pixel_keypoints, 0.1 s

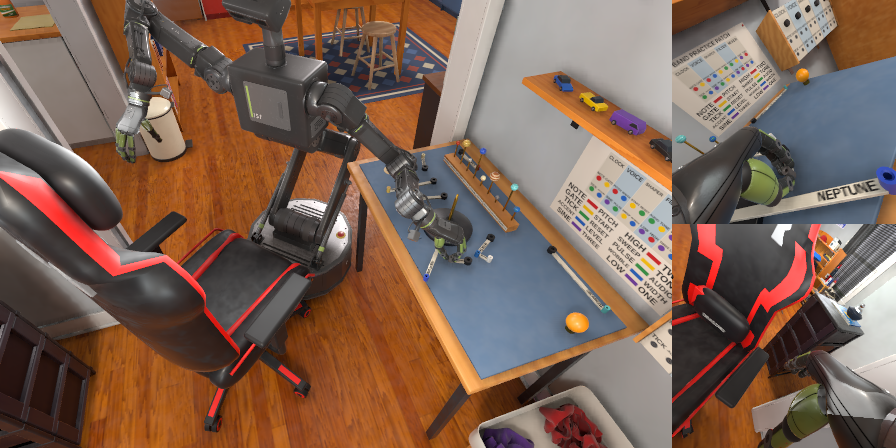R -608 -239 1159, 1 67 74, -44 66 -60, 96, tips 15 -12 123, 21 106 124, 4 106 125, -13 107 122, -28 104 102. L 344 98 1094, 23 74 63, -94 1 33, 5, tips 15 -37 123, 24 -57 125, 7 -56 125, -10 -43 56, -22 -42 51. Base. Camera 1604, -1 -67 -74

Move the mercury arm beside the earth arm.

R294337500t500500500 L611503499610547498615547501t500502500i500499500m500499500r500500500l501501500 B500500500
